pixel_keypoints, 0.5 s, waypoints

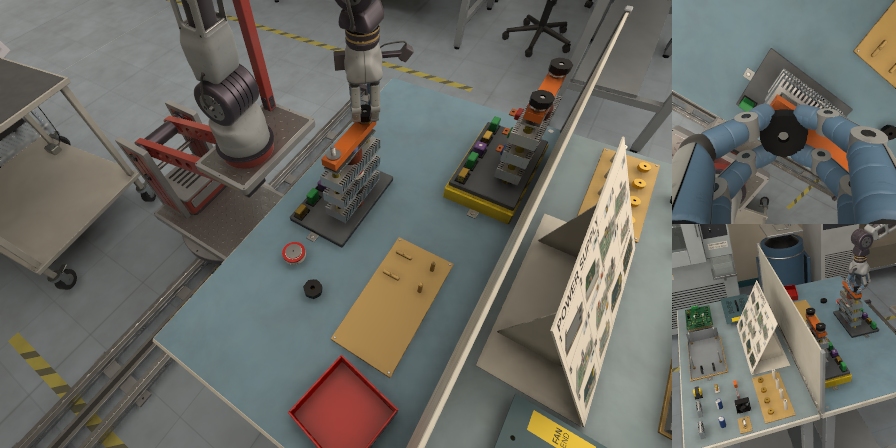R 59 -236 781, 8 57 82, 5 82 -58, 14, tips 20 -15 145, 18 16 145, -18 13 145, -18 -14 145. Camera 766, -8 -57 -82

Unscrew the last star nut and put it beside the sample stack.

R526250499522328490532330510t498514494i501478490m501481491r501520491
